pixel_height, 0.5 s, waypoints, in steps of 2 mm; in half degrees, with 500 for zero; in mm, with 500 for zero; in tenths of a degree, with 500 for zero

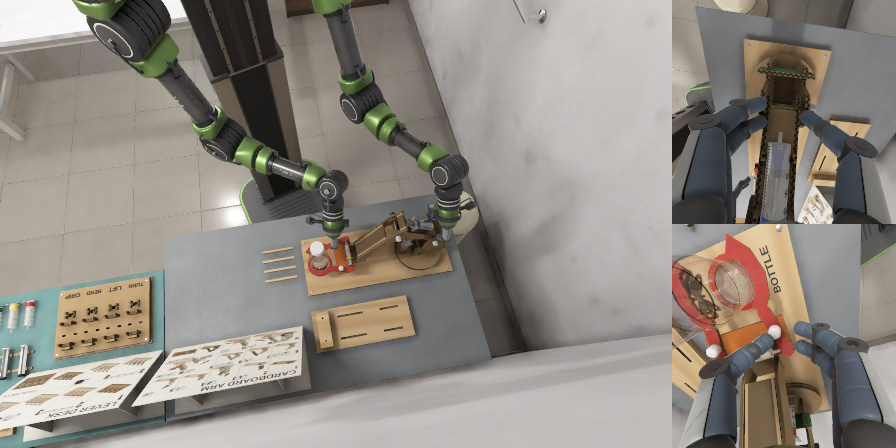R -17 1181 425, 4 100 1, 5 -1 100, 22, tips 0 -20 145, 12 19 147, -12 19 147. L 292 1094 420, 0 100 1, 20 1 -98, 38, tips 0 28 145, 12 -27 147, -12 -26 147. Base. Camera 2096, -1 93 37, 100 1 0

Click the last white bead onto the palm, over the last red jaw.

R335234453500500500501t500499500i500500500m500500500 L435227500500500500501t500500500i500500501m500499500 B500500500
